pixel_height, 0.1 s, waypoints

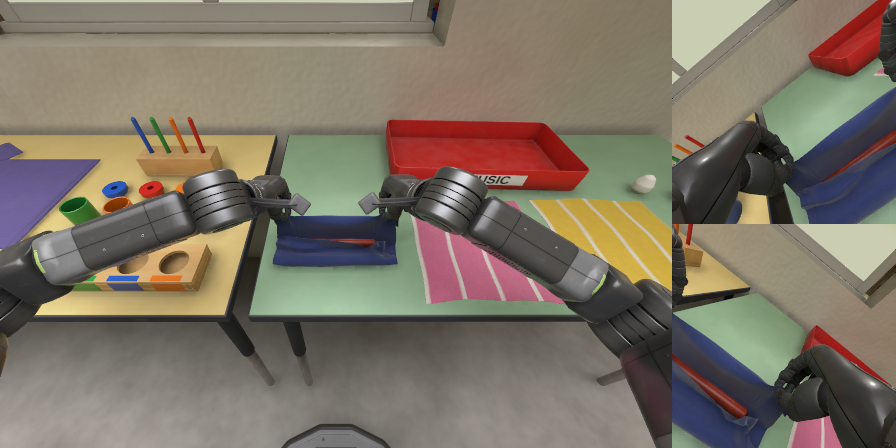R 107 414 405, -9 98 20, -10 -21 97, 0, tips 16 45 122, 21 57 125, 4 55 124, -12 51 122, -28 53 109. L -111 414 402, 9 98 20, -10 20 -97, 0, tips 17 -46 122, 22 -59 126, 4 -54 124, -12 -52 121, -28 -53 109. Base. Head 0 40. Camera 510, 0 74 67, 100 0 0

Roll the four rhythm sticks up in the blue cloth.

R385212091499500499501t502517491i499485494m501494497r500500500l500500500 L283213090499499500500t501481491i498515494m500504498r500500500l500499500 B500500500 E504500
